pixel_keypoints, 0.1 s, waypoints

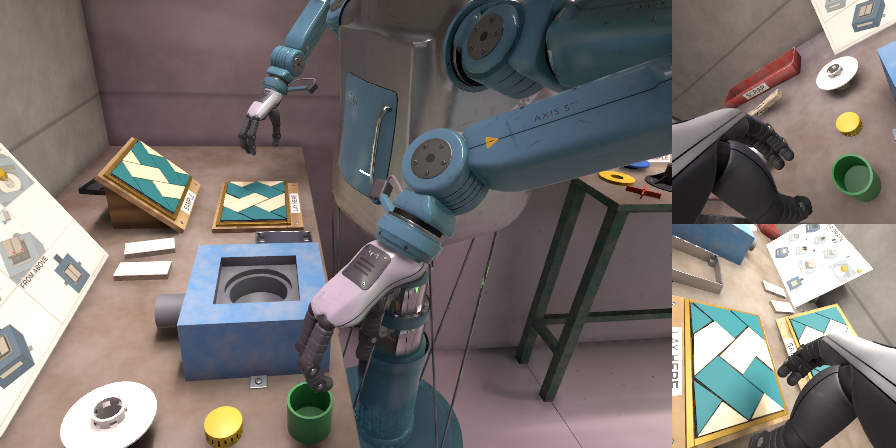R -186 -201 1139, -5 88 47, -64 33 -69, 67, tips 15 5 124, 23 87 125, 6 88 125. L 7 145 470, -5 88 47, 77 -27 58, 42, tips 15 -18 124, 23 -75 125, 7 -75 126. Base. Camera 490, 5 -88 -47

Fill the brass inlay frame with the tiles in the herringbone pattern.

R426293510439359512413369507t500500500m500500500 L513560502525685497484721503t500500500i500501500 B500500500
